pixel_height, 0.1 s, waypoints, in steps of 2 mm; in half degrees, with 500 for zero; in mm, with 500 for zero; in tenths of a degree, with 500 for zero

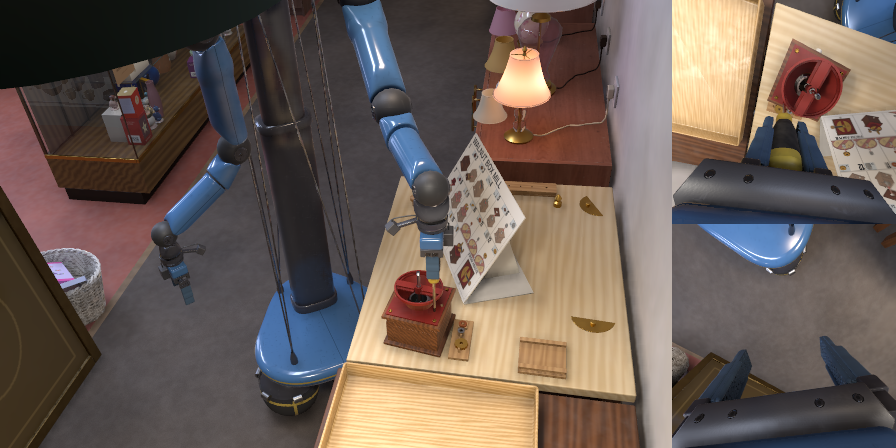R -617 1385 1510, 0 100 0, 53 0 -85, 94. L 115 1050 1155, 1 100 -1, 16 0 99, 30. Base. Camera 2111, -6 61 79, 99 10 0

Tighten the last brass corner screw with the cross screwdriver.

R182290363 L432267530500500500470 B500500500
